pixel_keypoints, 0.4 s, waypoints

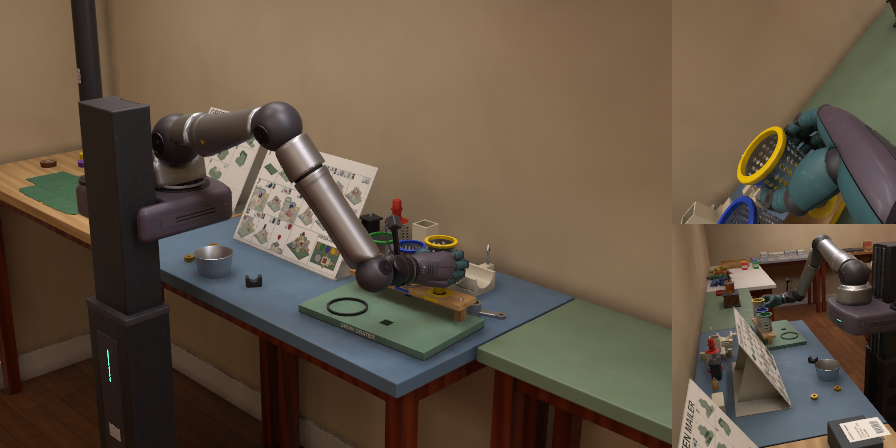R 232 67 2013, 21 -12 97, 98 7 -20, 56, tips 15 8 124, 21 78 125, 4 79 125, -12 78 122, -28 89 109. Base. Camera 1759, 0 -95 -32

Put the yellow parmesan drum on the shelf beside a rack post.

R598562501591547500619550502t500530496i500484497m501489497r500497499l500500500
